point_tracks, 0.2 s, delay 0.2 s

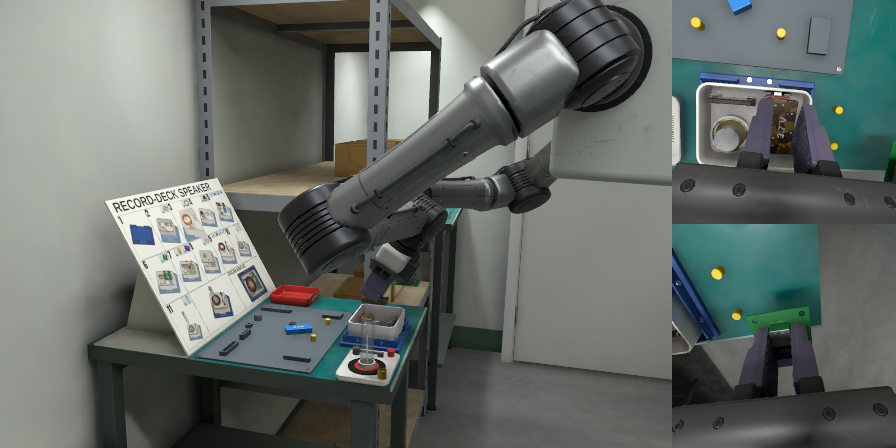R 150 110 1231, -1 98 18, 28 -17 94, 15. L 73 126 1114, -48 81 33, 35 -17 92, 21. Base. Camera 410, 1 -98 -18
0: (407.0, 219.1, 1.209)
1: (403.9, 276.7, 1.214)
2: (406.7, 272.4, 1.248)
10: (405.2, 238.6, 1.074)
11: (376.0, 285.7, 1.133)
12: (369.8, 291.5, 1.096)
base: (0.000, 0.000, 0.000)

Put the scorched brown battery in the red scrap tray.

0: (406.4, 218.9, 1.209)
1: (403.5, 276.2, 1.217)
2: (405.9, 272.5, 1.245)
10: (356.7, 231.3, 1.106)
11: (338.4, 276.0, 1.177)
12: (326.4, 279.7, 1.150)
